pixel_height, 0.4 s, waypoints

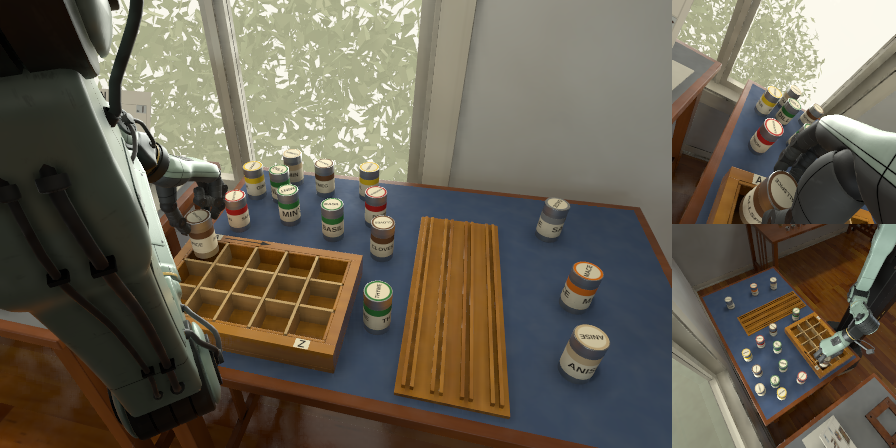R -277 486 655, 0 100 0, 52 0 85, 42, tips 20 25 148, 31 86 150, 8 87 149, -14 52 67. Base. Camera 622, -2 61 79, 100 3 0

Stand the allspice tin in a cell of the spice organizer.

R200232100500501500486t500507499i499495499m500497500r500500500 B500500500
